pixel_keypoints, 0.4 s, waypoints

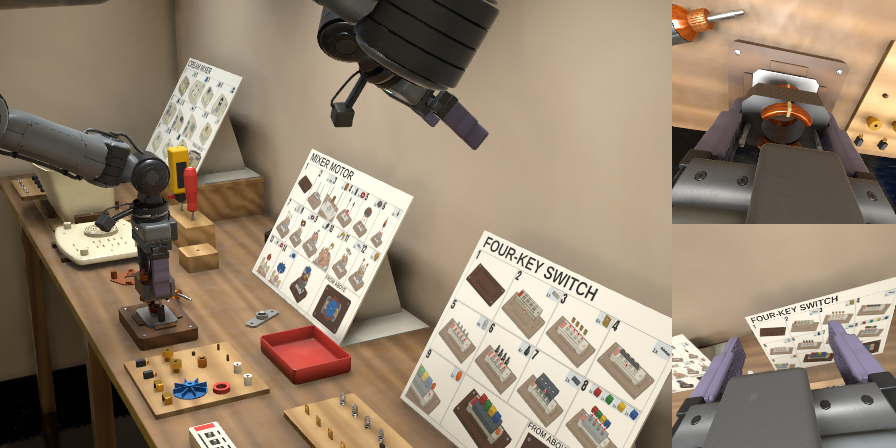R 154 -130 1190, 66 51 55, 42 37 -83, 94. L -338 106 1693, 0 95 31, 45 27 -85, 81. Base. Camera 720, 0 -95 -31

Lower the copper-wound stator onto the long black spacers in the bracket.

R559268500 L316504503327607506312583500 B500500500
